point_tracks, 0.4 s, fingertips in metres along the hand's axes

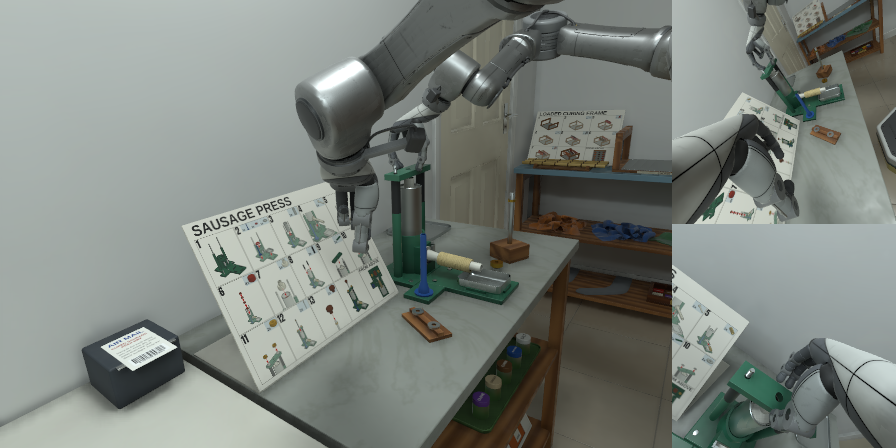R 172 -142 1036, 6 95 31, -76 -15 63, 38, tips 14 23 134, 26 77 135, 7 77 136, -11 46 60. L 42 31 634, 7 95 29, -11 30 -95, 20, tips 16 -25 122, 17 -76 123, 7 -47 80, -11 -43 71. Base. Camera 1202, -7 -95 -30
0: (406.2, 112.2, 0.999)
1: (417.7, 164.5, 1.018)
2: (396.5, 162.9, 1.054)
3 thumb: (0.014, 0.023, 0.134)
4 index: (0.026, 0.077, 0.135)
5 middle: (0.007, 0.077, 0.136)
6 ring: (-0.011, 0.046, 0.060)
10: (359.5, 162.7, 0.599)
11: (363.1, 249.0, 0.615)
12: (364.3, 239.6, 0.653)
13 thumb: (0.016, -0.025, 0.122)
14 index: (0.017, -0.076, 0.123)
15 middle: (0.007, -0.047, 0.080)
16 ring: (-0.011, -0.043, 0.071)
base: (0.000, 0.000, 0.000)

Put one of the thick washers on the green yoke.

0: (413.0, 95.0, 1.002)
1: (427.3, 147.6, 1.018)
2: (399.9, 146.5, 1.060)
3 thumb: (0.013, 0.017, 0.134)
4 index: (0.026, 0.085, 0.135)
5 middle: (0.007, 0.086, 0.136)
6 ring: (-0.011, 0.045, 0.067)
10: (390.1, 194.9, 0.661)
11: (388.7, 272.2, 0.680)
12: (395.6, 262.7, 0.714)
